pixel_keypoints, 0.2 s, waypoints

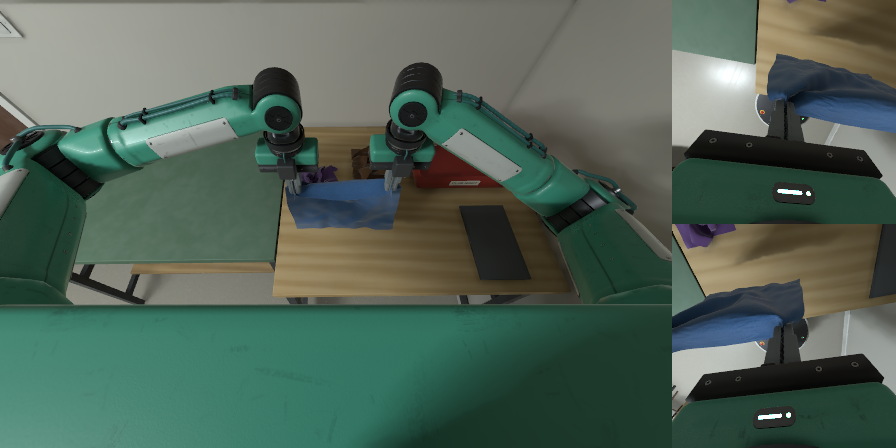R 120 -86 574, 0 49 87, 100 -1 0, 2. L -90 -82 581, -1 50 87, 100 0 1, 2. Base. Head 0 60. Camera 817, 0 -50 -87

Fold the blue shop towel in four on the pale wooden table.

R566369480550435483559435483 L449373476462437480454437480 B500500500 E500500
